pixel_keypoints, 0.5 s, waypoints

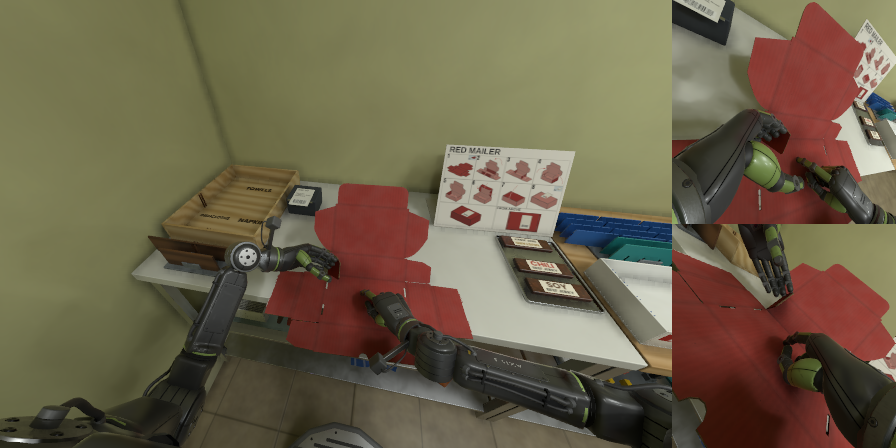R 108 249 619, -13 48 87, -31 -85 43, 0, tips 33 78 94, 29 110 121, 5 41 64, -10 37 59, -22 37 54. L -17 119 604, 87 49 6, -13 35 -93, 74, tips 15 -1 125, 21 -89 126, 4 -92 125, -13 -92 122, -28 -92 108. Base. Camera 580, 0 -75 -66

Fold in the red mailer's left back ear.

R553623508540640504538629505t500500501i498489504m500500500r500500500l500500500 L472527507508578529506549538t500500500i500499499m500501500l500498500 B500500500
